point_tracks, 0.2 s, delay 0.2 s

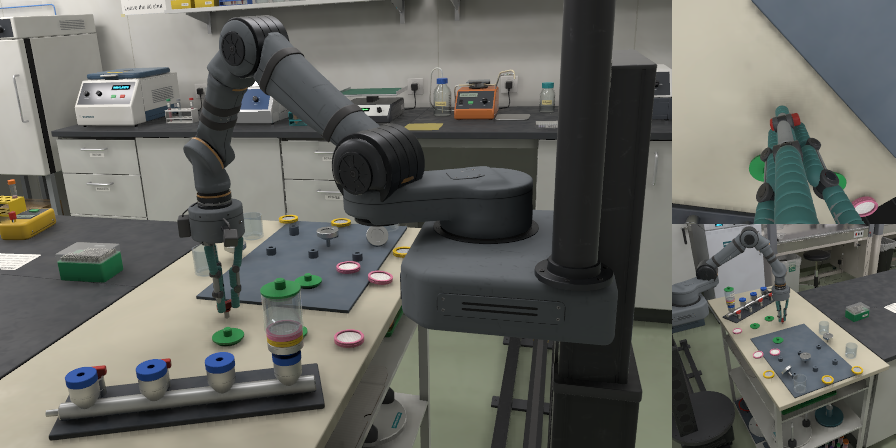R -215 152 1273, 5 95 31, 38 -30 88, 20. Base. Camera 564, -6 -95 -31
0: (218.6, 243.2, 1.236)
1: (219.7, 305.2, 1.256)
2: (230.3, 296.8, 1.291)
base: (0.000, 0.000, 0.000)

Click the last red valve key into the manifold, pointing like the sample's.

0: (218.5, 242.0, 1.235)
1: (220.9, 303.0, 1.259)
2: (229.0, 296.6, 1.286)
